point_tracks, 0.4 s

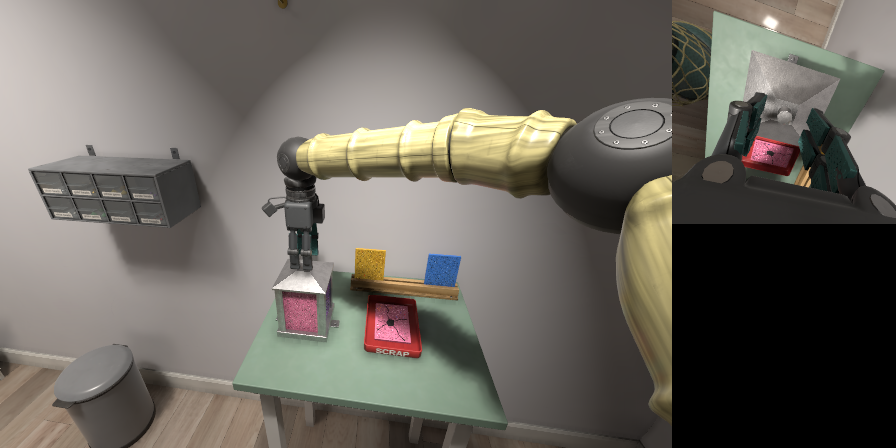R -74 74 700, 1 90 44, 15 -44 89, 53. Base. Camera 588, 0 -90 -44
0: (300.9, 207.9, 0.646)
1: (299.8, 262.8, 0.667)
2: (307.3, 246.3, 0.732)
base: (0.000, 0.000, 0.000)

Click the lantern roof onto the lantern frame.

0: (298.3, 185.0, 0.572)
1: (293.3, 255.4, 0.567)
2: (308.9, 224.8, 0.684)
